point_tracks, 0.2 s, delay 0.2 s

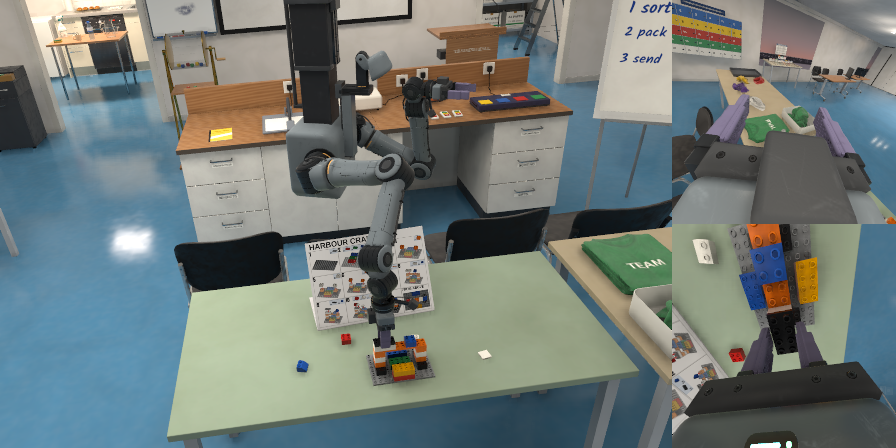R 145 347 1657, 7 86 50, 13 49 -86, 34. L 475 -472 1960, 90 15 -40, -43 45 -79, 94. Base. Camera 2014, -6 -87 -50
0: (382.1, 306.8, 1.597)
1: (381.2, 332.3, 1.681)
2: (384.9, 344.4, 1.633)
10: (435.4, 88.8, 2.009)
11: (464.4, 94.7, 1.916)
12: (472.0, 86.4, 2.005)
base: (0.000, 0.000, 0.000)

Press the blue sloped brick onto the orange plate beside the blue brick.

0: (381.7, 303.6, 1.591)
1: (380.4, 328.0, 1.680)
2: (384.8, 342.6, 1.623)
10: (435.4, 88.7, 2.009)
11: (464.5, 94.6, 1.915)
12: (472.0, 86.3, 2.005)
